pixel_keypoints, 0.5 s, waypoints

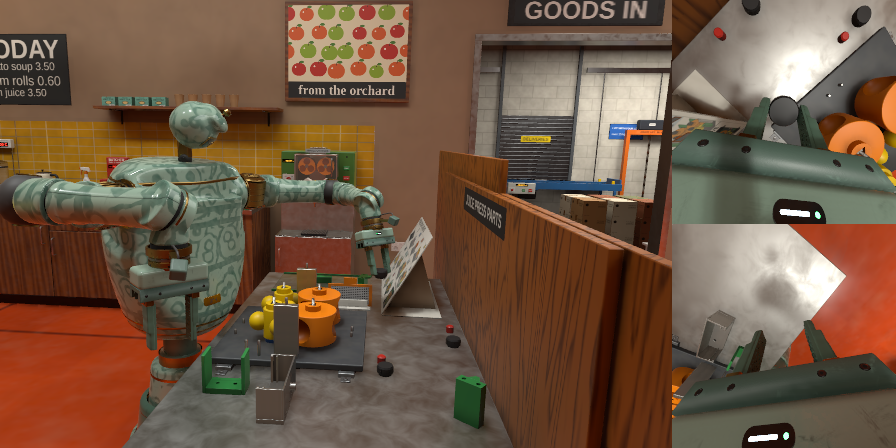R -267 183 787, -2 99 16, -76 9 -64, 54. L 132 137 1432, 16 98 -12, -86 8 -51, 39. Base. Camera 1418, 2 -99 -17

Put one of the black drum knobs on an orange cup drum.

R334559500 L511509489500569498517570472 B500500500
